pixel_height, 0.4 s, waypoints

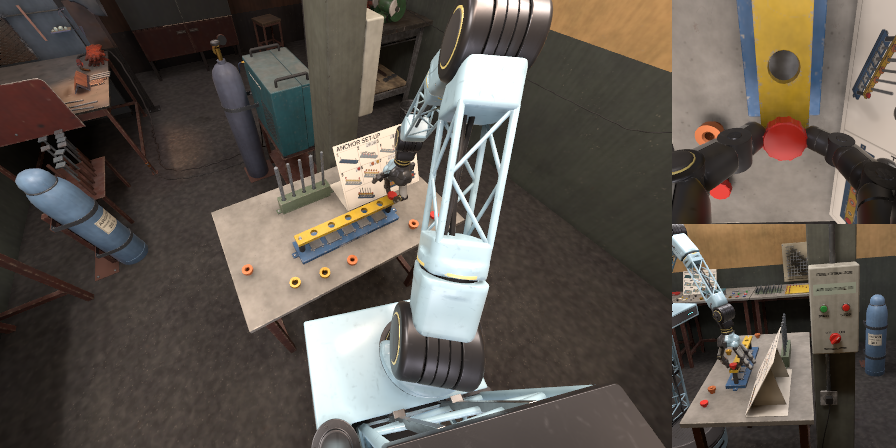R 240 796 716, -1 100 0, -42 -1 91, 31, tips 0 -28 175, 30 103 173, 0 26 177, -30 100 175. Camera 928, 0 82 58, 100 0 0

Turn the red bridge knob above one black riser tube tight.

R391194131498601500486t500526489i500493503m500460482r500507495
